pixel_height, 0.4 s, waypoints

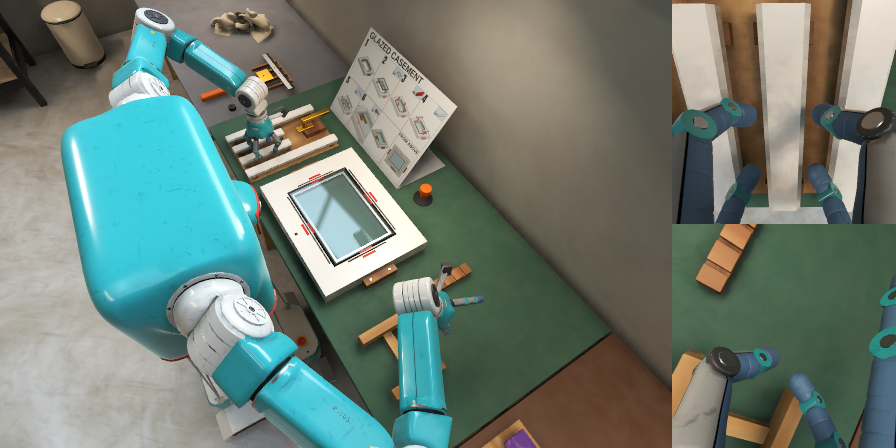R 244 848 290, 45 88 15, 28 2 -96, 16, tips 0 -14 123, 90 0 114, 0 15 123, -95 0 110. L -226 931 873, 1 100 0, 97 -1 -26, 58, tips 0 36 123, 35 0 123, 0 -36 123, -35 0 123. Base. Camera 967, 0 85 53, 100 -1 0

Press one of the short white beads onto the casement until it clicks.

R441314119500500500499t500500500i504500496m500500500r500500500 L263149024500500500499t500500501i500500500m500500500r500500500
